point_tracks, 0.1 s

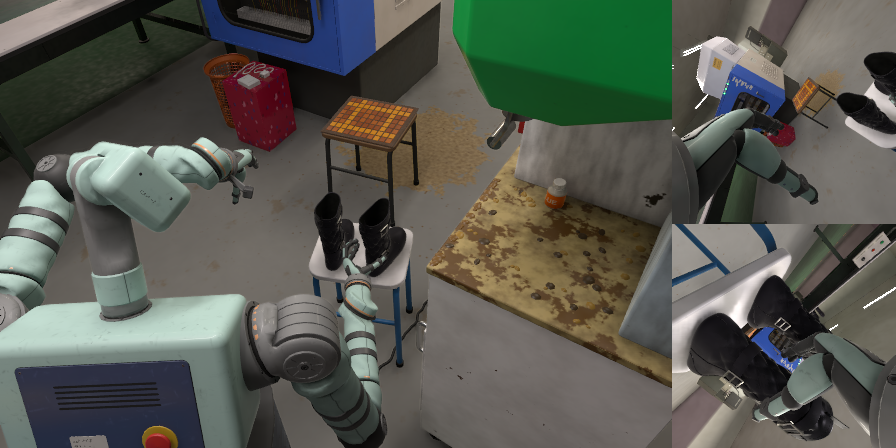R 86 72 1296, 62 -55 55, -78 -38 50, 75, tips 13 -5 104, 18 81 107, 4 84 105. L -196 -91 1069, -5 51 86, -31 81 -50, 81, tips 13 10 103, 18 -89 104, 3 -90 105. Camera 1509, -10 -70 -71
0: (339.3, 278.9, 1.229)
1: (382.8, 258.1, 1.272)
2: (353.2, 243.2, 1.319)
3: (0.013, -0.005, 0.104)
4: (0.018, 0.081, 0.107)
5: (0.004, 0.084, 0.105)
10: (237.1, 144.9, 0.966)
11: (234.3, 199.1, 1.044)
12: (252.9, 163.2, 1.094)
13: (0.013, 0.010, 0.103)
14: (0.018, -0.089, 0.104)
15: (0.003, -0.090, 0.105)

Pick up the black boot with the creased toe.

0: (336.0, 283.0, 1.220)
1: (379.8, 262.0, 1.263)
2: (350.2, 246.8, 1.310)
3: (0.013, -0.006, 0.104)
4: (0.018, 0.084, 0.105)
10: (246.0, 156.5, 0.976)
11: (239.0, 203.9, 1.065)
12: (261.8, 168.1, 1.105)
